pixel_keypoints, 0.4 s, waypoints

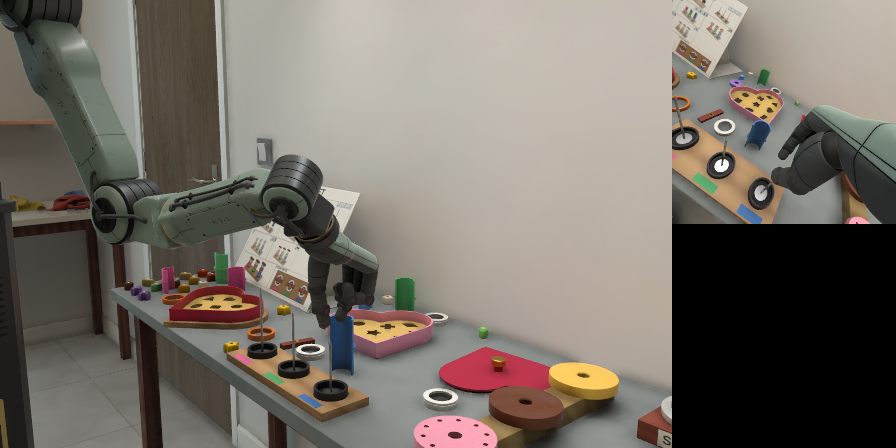R -4 146 1000, -10 95 31, 73 -14 67, 6, tips 19 38 149, 21 74 151, 8 53 90, -13 49 80. Base. Camera 1262, -1 -98 -17

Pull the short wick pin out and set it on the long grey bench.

R504547477488652487502644489t500500500i500501500m500500500r500500500 B500500500
